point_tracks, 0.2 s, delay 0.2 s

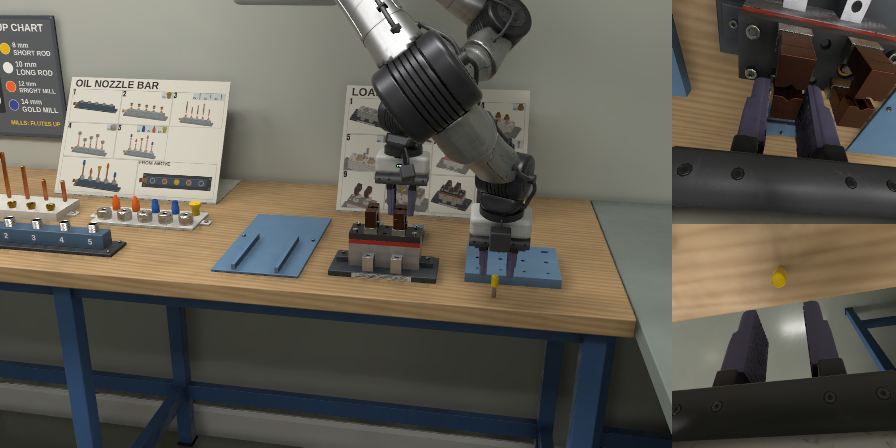R 268 67 1217, 5 84 54, 98 6 -19, 32. L 122 -32 1365, 0 94 34, -98 -7 18, 25. Base. Camera 573, 0 -93 -36
0: (501.4, 201.7, 1.152)
1: (479.9, 262.3, 1.221)
2: (512.0, 264.6, 1.212)
10: (402.6, 143.0, 1.323)
11: (388.7, 205.0, 1.369)
12: (412.6, 206.5, 1.361)
base: (0.000, 0.000, 0.000)

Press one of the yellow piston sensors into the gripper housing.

0: (501.1, 202.3, 1.155)
1: (479.7, 262.7, 1.225)
2: (511.7, 265.1, 1.215)
10: (402.8, 140.4, 1.322)
11: (386.2, 202.4, 1.368)
12: (415.4, 204.2, 1.358)
